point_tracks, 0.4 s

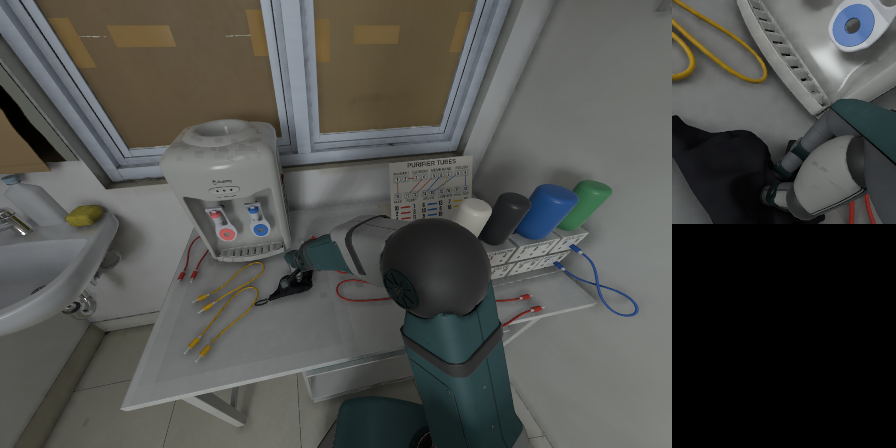R -130 173 748, 0 75 66, -57 -54 62, 0, tips 14 35 125, 18 48 124, 7 45 63. Base. Camera 1397, 0 -75 -66
0: (291.1, 250.8, 0.669)
1: (297.3, 276.8, 0.742)
2: (294.6, 272.7, 0.754)
3: (0.014, 0.035, 0.125)
4: (0.018, 0.048, 0.124)
5: (0.007, 0.045, 0.063)
base: (0.000, 0.000, 0.000)

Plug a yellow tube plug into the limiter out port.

0: (291.3, 250.8, 0.671)
1: (297.5, 276.5, 0.745)
2: (294.7, 272.4, 0.757)
3: (0.017, 0.057, 0.115)
4: (0.021, 0.031, 0.114)
5: (0.007, 0.044, 0.066)
